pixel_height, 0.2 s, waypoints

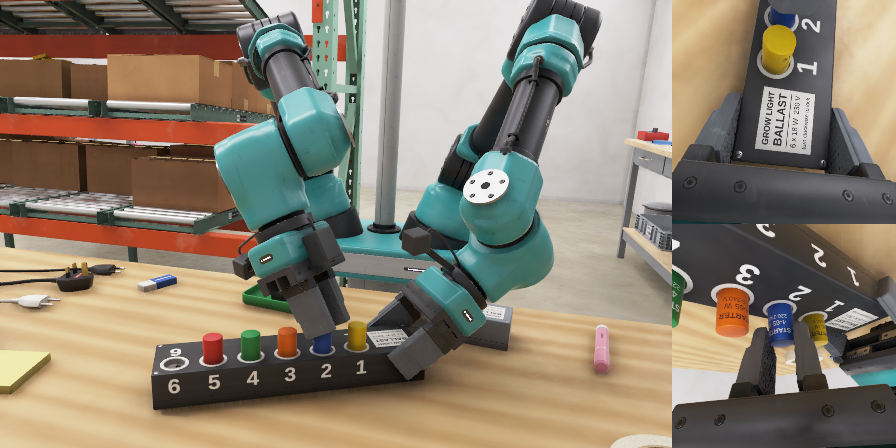R -6 244 542, 43 86 -27, 53 0 85, 20. L 76 292 579, -76 62 -19, -24 0 97, 70. Camera 322, 1 24 97, 100 -3 0

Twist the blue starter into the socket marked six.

R324307092500502500489 L392344030501499500485
